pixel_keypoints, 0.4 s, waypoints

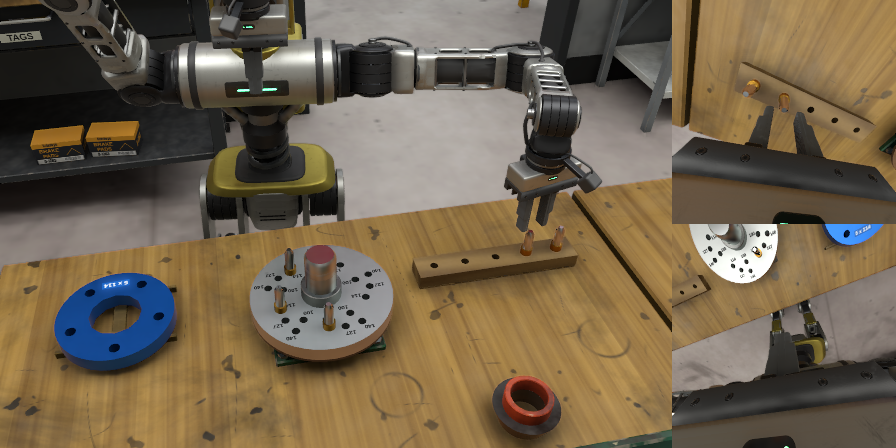R -127 -221 1047, 1 76 65, -100 4 -3, 0. L 338 -6 1139, 2 76 65, -92 26 -28, 29. Camera 841, -1 -76 -65

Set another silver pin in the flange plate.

R412182500 L702443527678529525702518525
